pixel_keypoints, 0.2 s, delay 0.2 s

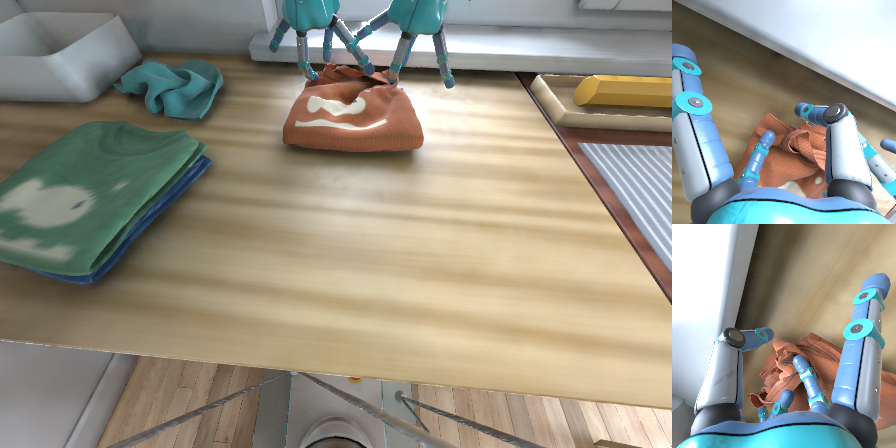R 111 -276 427, -7 34 94, -42 84 -34, 35, tips 0 -24 123, 92 0 112, 0 25 123, -96 0 108. L -29 -290 436, 10 35 93, 43 -86 28, 36, tips 0 25 123, 96 0 108, 0 -24 123, -96 0 108. Base. Head 0 56. Camera 240, 0 -56 -83

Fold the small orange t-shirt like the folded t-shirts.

R589143510566250510555282508t500499500i504500496m500500500r500500500 L469139505491242506477277505t500499500i501500500m500500500r500500500
